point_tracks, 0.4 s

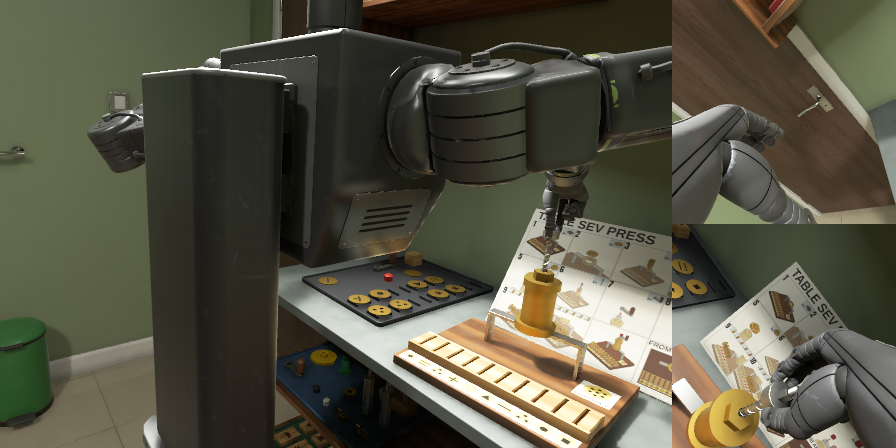R 389 13 811, -7 97 23, 57 -15 81, 21, tips 13 22 104, 20 55 105, 5 56 105, -8 33 49, -18 33 44. L -187 -239 1181, 10 85 52, -46 51 -73, 81, tips 13 10 103, 18 -89 104, 3 -90 105, -11 -90 102, -24 -88 86. Base. Camera 1304, 6 -97 -24
0: (562.0, 164.0, 0.784)
1: (547.7, 232.3, 0.795)
2: (551.8, 228.6, 0.828)
3: (0.013, 0.022, 0.104)
4: (0.020, 0.055, 0.105)
5: (0.005, 0.056, 0.105)
6: (-0.008, 0.033, 0.049)
7: (-0.018, 0.033, 0.044)
10: (254.9, 86.6, 1.119)
11: (252.6, 139.5, 1.144)
12: (274.5, 125.8, 1.218)
13: (0.013, 0.010, 0.103)
14: (0.018, -0.089, 0.104)
15: (0.003, -0.090, 0.105)
16: (-0.011, -0.090, 0.102)
17: (-0.024, -0.088, 0.086)
base: (0.000, 0.000, 0.000)

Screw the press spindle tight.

0: (562.6, 166.4, 0.784)
1: (543.3, 232.0, 0.814)
2: (558.2, 233.2, 0.811)
3: (0.014, 0.038, 0.100)
4: (0.018, 0.047, 0.103)
5: (0.005, 0.048, 0.103)
6: (-0.008, 0.034, 0.048)
7: (-0.018, 0.034, 0.043)
10: (255.0, 86.6, 1.119)
11: (252.7, 139.5, 1.144)
12: (274.6, 125.8, 1.218)
